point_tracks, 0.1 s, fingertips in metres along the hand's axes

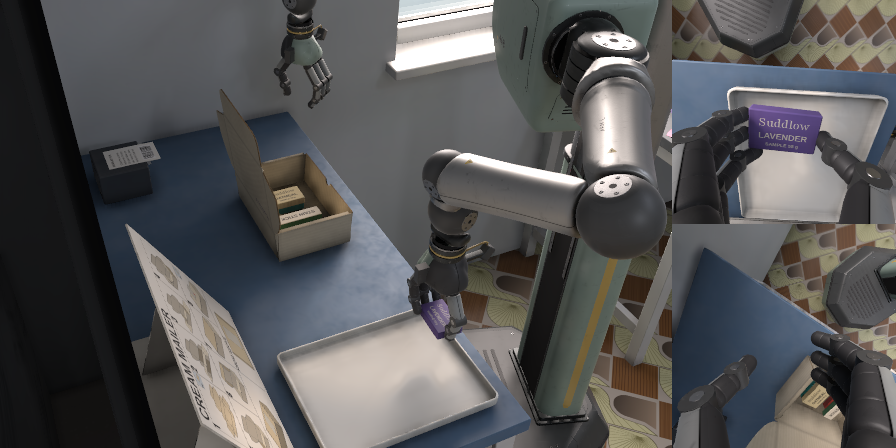R -79 -303 1743, -1 78 63, 88 30 -37, 59, tips 0 -39 145, 23 37 146, 0 37 146, -23 38 146. L 177 159 1305, -1 77 64, 40 59 -71, 70, tips 0 43 145, 23 -44 147, 0 -44 147, -23 -31 146. Base. Camera 1820, 1 -78 -62
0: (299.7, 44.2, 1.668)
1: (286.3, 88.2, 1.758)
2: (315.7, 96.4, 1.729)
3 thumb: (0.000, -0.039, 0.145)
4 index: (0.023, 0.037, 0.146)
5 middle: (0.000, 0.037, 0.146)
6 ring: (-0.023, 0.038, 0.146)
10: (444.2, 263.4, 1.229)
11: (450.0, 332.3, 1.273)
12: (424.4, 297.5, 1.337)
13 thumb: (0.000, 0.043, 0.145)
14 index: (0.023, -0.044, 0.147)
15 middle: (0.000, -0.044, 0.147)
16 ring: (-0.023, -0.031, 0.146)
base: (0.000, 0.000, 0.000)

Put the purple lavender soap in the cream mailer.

0: (299.8, 44.1, 1.668)
1: (286.3, 88.1, 1.758)
2: (316.0, 96.3, 1.729)
3 thumb: (0.000, -0.040, 0.145)
4 index: (0.023, 0.038, 0.147)
5 middle: (0.000, 0.038, 0.146)
10: (443.9, 261.7, 1.227)
11: (447.6, 327.8, 1.277)
12: (426.3, 298.7, 1.330)
13 thumb: (0.000, 0.035, 0.145)
14 index: (0.023, -0.033, 0.146)
15 middle: (0.000, -0.034, 0.146)
16 ring: (-0.023, -0.037, 0.146)
